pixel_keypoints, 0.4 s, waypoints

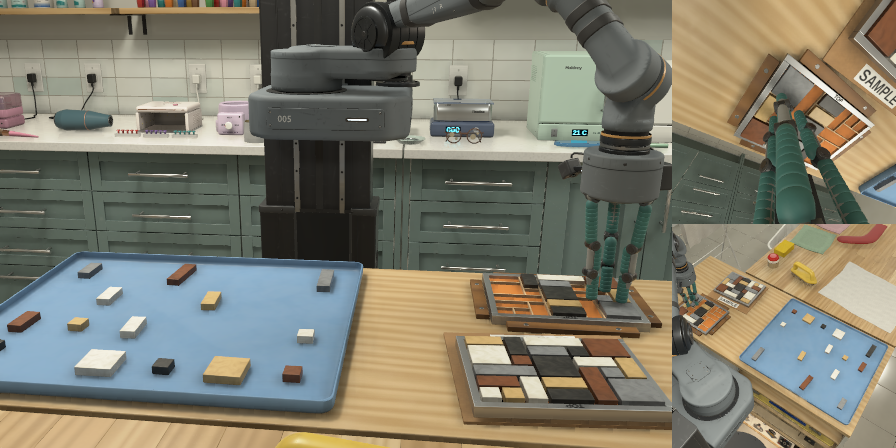R 387 92 946, 0 96 29, -32 28 -91, 30. Base. Camera 406, 0 -95 -30

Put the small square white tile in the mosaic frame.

R755440479745554484746575475 B500500500
